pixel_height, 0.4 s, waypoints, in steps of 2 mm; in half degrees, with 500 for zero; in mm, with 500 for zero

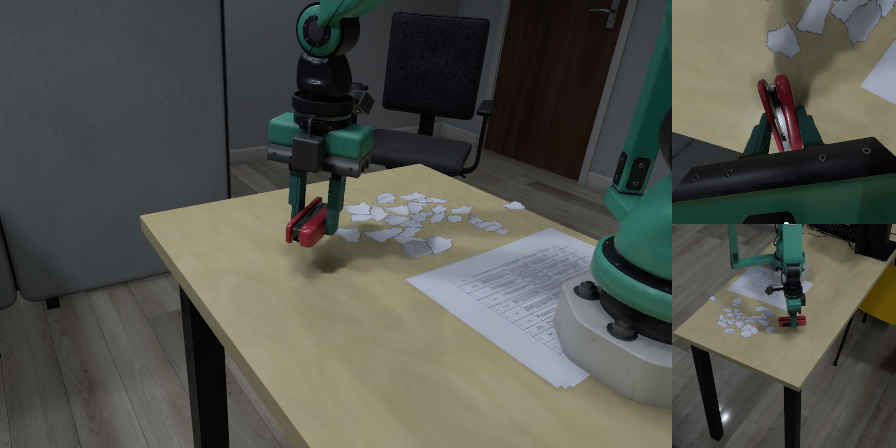R -12 261 559, -3 100 1, 94 3 -34, 34. Camera 1068, 2 43 90, 100 -6 0

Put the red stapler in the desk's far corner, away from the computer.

R249211394500496500495
